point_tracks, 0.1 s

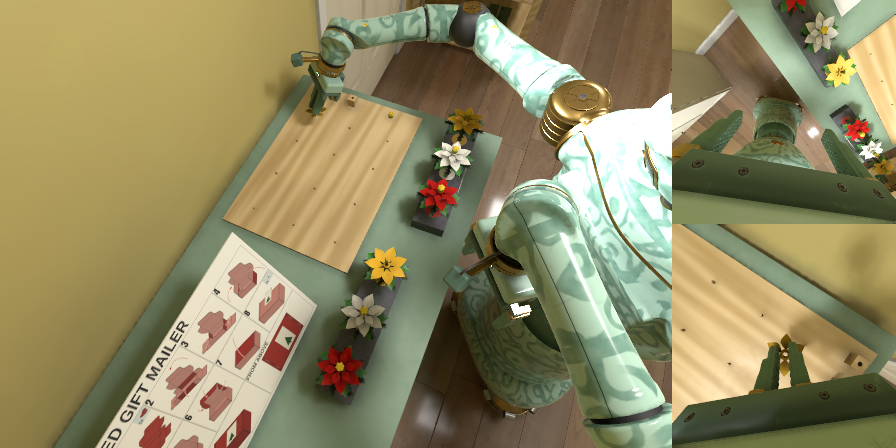R -57 -316 1144, -32 54 78, -36 -83 43, 14. L 226 91 645, 4 45 89, -24 -86 45, 110. Base. Camera 1696, -4 -45 -89
0: (327.4, 68.9, 1.051)
1: (316.1, 110.2, 1.137)
2: (311.8, 101.3, 1.152)
10: (510.0, 252.2, 0.538)
11: (467.9, 245.2, 0.674)
12: (501.9, 324.7, 0.616)
base: (0.000, 0.000, 0.000)

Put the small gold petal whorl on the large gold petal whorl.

0: (334.7, 75.9, 1.014)
1: (322.3, 117.6, 1.101)
2: (318.3, 109.3, 1.114)
10: (510.4, 252.4, 0.538)
11: (468.1, 245.3, 0.674)
12: (502.1, 324.8, 0.616)
